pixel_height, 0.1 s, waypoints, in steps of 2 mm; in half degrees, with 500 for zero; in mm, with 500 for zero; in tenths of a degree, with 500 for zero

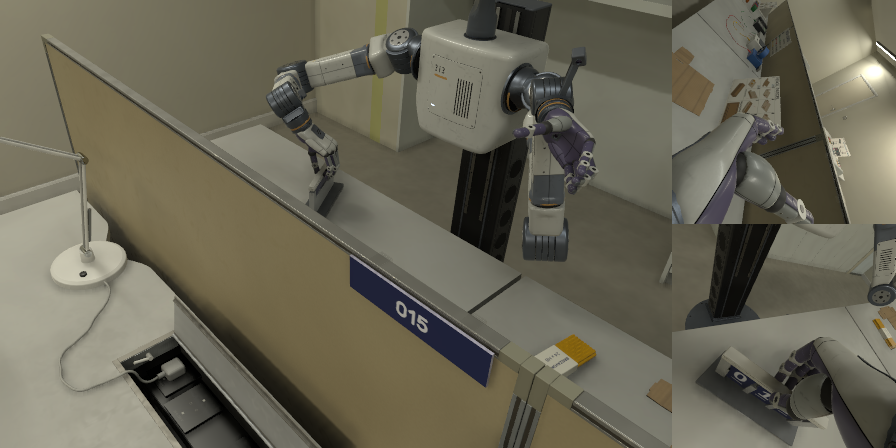R -31 772 1382, -7 100 6, 98 8 -21, 10, tips 16 36 125, 22 62 125, 3 60 123, -12 70 122, -28 72 109. L 345 429 829, -71 -2 -71, -68 -26 68, 96, tips 15 12 123, 21 -106 124, 4 -106 125, -13 -107 122, -28 -104 102. Base. Camera 1626, 1 57 82, 100 -1 0

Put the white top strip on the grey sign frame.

R320171424500501500490t501524491i499490496m501489495r500500500l500500500 L549152599 B500500500
